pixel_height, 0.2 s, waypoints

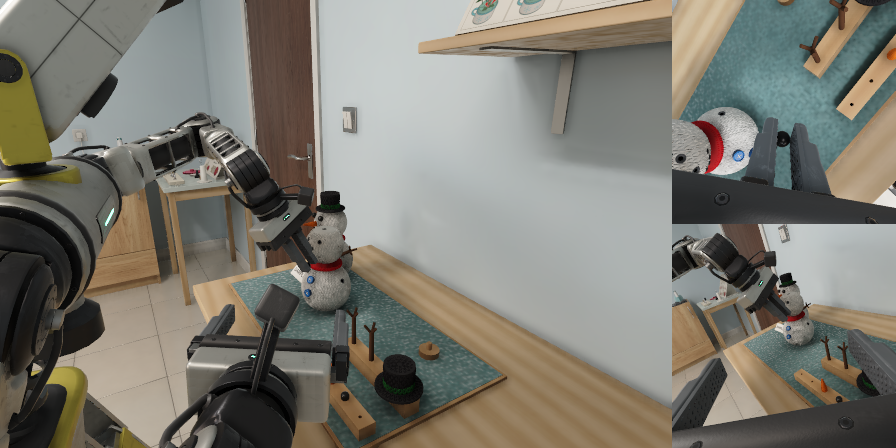R -61 229 369, 4 7 100, 100 5 -5, 110. L -62 308 704, 45 89 12, -56 38 -74, 13. Base. Camera 498, -1 31 95, 100 2 0

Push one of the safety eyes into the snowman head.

R282319270500500500500 L306235229534519504487 B500500500
